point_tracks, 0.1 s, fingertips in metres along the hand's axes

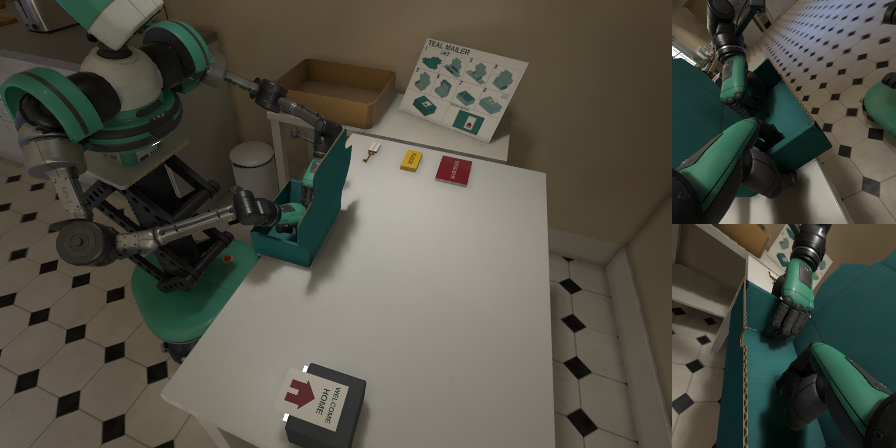R -109 23 1006, 13 65 75, 75 -56 35, 0, tips 21 44 80, 17 50 125, 6 43 74, -10 40 66, -22 39 60. L -73 -70 1101, 0 73 69, 35 -64 68, 36, tips 15 -26 124, 20 -77 125, 4 -78 125, -12 -77 122, -28 -76 109. Base. Camera 1476, 1 -72 -69
0: (286.3, 201.6, 0.916)
1: (293.4, 233.0, 1.003)
2: (299.0, 229.0, 1.010)
3 thumb: (0.021, 0.044, 0.080)
4 index: (0.017, 0.050, 0.125)
5 middle: (0.006, 0.043, 0.074)
6 ring: (-0.010, 0.040, 0.066)
7 little: (-0.022, 0.039, 0.060)
10: (309.7, 167.8, 1.018)
11: (314.9, 194.9, 1.120)
12: (307.7, 205.8, 1.081)
13 thumb: (0.015, -0.026, 0.124)
14 index: (0.020, -0.077, 0.125)
15 middle: (0.004, -0.078, 0.125)
16 ring: (-0.012, -0.077, 0.122)
17 little: (-0.028, -0.076, 0.109)
base: (0.000, 0.000, 0.000)

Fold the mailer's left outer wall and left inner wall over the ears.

0: (287.2, 203.9, 0.922)
1: (293.8, 235.2, 1.008)
2: (299.4, 231.2, 1.016)
3 thumb: (0.022, 0.045, 0.081)
4 index: (0.015, 0.061, 0.127)
6 ring: (-0.010, 0.040, 0.067)
10: (310.2, 168.2, 1.019)
11: (314.3, 196.8, 1.115)
12: (309.3, 204.4, 1.088)
13 thumb: (0.015, -0.032, 0.123)
14 index: (0.020, -0.071, 0.125)
15 middle: (0.004, -0.074, 0.125)
16 ring: (-0.013, -0.076, 0.122)
17 little: (-0.028, -0.073, 0.109)
